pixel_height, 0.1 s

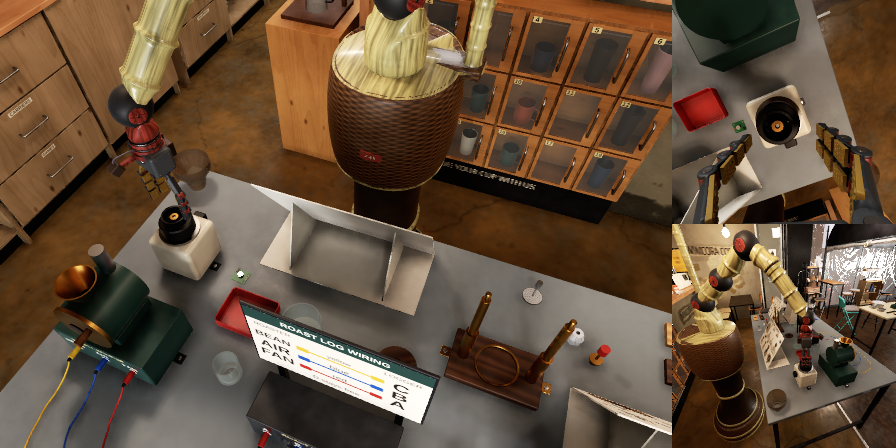R -406 853 755, -1 100 -1, -74 0 68, 100. Camera 1062, -2 78 62, 100 2 0

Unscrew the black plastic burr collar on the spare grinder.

R170205211502499498500
